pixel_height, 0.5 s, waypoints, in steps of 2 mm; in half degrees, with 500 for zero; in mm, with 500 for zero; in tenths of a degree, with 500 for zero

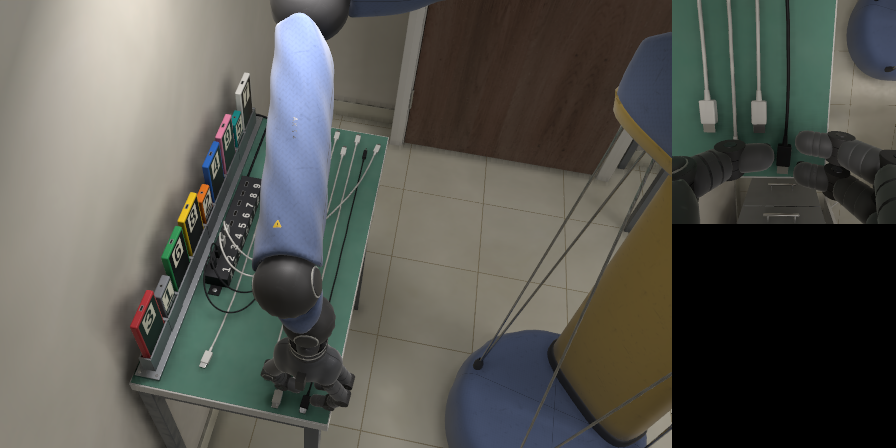R -6 1066 445, 0 100 1, 97 0 -25, 17, tips 0 -20 159, 15 19 160, -15 20 160. Base. Camera 1889, 3 79 61, 100 -4 0

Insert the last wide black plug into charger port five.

R306395400500501500501t500499500i500500500m500500500 B500500500
